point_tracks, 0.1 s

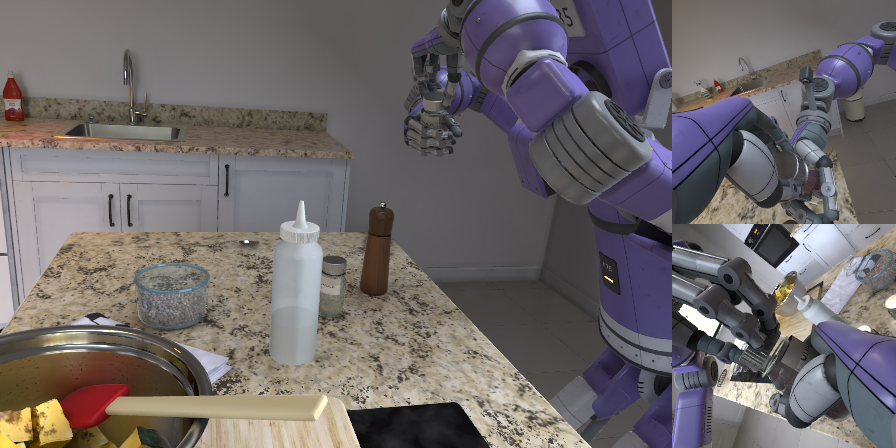R 199 -153 939, 53 43 -73, -84 37 -40, 1, tips 17 34 122, 19 54 122, 5 47 121, -11 50 120. L 176 -222 936, 5 79 61, 45 53 -72, 32, tips 15 -23 124, 24 -69 125, 6 -72 125, -10 -43 55. Camera 1353, 8 -95 -30
0: (406.3, 114.9, 1.026)
1: (454.4, 132.9, 0.943)
2: (445.1, 136.6, 0.935)
3: (0.017, 0.034, 0.122)
4: (0.019, 0.054, 0.122)
5: (0.005, 0.047, 0.121)
6: (-0.011, 0.050, 0.120)
10: (441.1, 24.7, 0.863)
11: (445.6, 100.5, 0.918)
12: (427.9, 89.7, 0.955)
13: (0.015, -0.023, 0.124)
14: (0.024, -0.069, 0.125)
15: (0.006, -0.072, 0.125)
16: (-0.010, -0.043, 0.055)

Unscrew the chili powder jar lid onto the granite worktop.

0: (406.3, 114.9, 1.027)
1: (460.6, 130.3, 0.950)
2: (438.3, 139.1, 0.929)
3: (0.015, 0.016, 0.124)
4: (0.020, 0.076, 0.124)
5: (0.005, 0.069, 0.124)
6: (-0.012, 0.073, 0.122)
10: (440.9, 24.2, 0.862)
11: (442.8, 98.5, 0.922)
12: (430.2, 90.9, 0.949)
13: (0.019, -0.066, 0.106)
14: (0.021, -0.046, 0.117)
15: (0.005, -0.050, 0.117)
16: (-0.010, -0.043, 0.056)
